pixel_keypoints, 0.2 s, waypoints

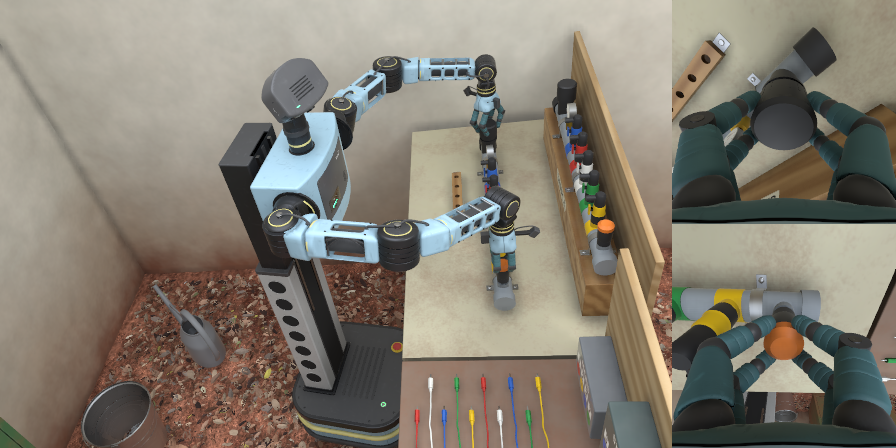R 444 108 1596, 20 72 67, -7 69 -72, 13, tips 19 -15 130, 19 15 130, -19 14 130, -19 -15 130. L 511 -327 2019, 20 72 67, 75 -56 37, 40, tips 19 28 130, 19 -28 131, -19 -28 131, -19 28 131. Base. Camera 1380, -20 -72 -67

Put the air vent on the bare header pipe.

R664512501667556496662563506t499511496i502478490m502478489r502523489 L648309500656352493643356507t500486497i501524493m501525492r501476492
